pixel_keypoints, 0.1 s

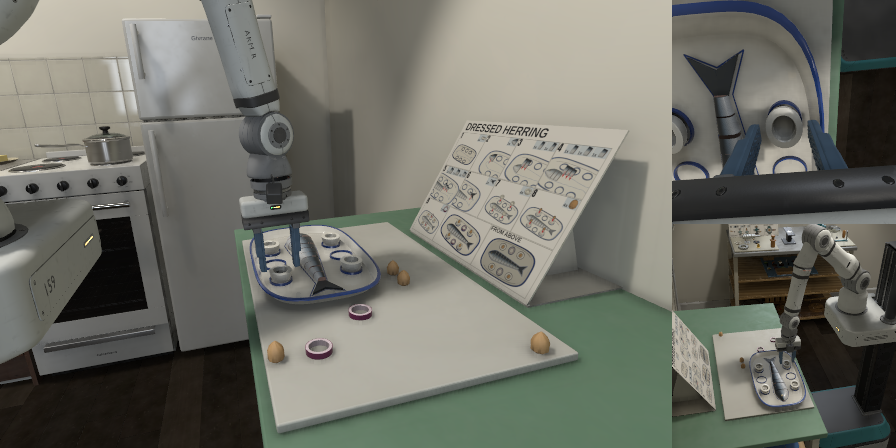R -101 67 731, 5 95 30, -96 13 -26, 48. Camera 327, -4 -96 -29

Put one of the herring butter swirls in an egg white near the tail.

R434441461457539461425546465
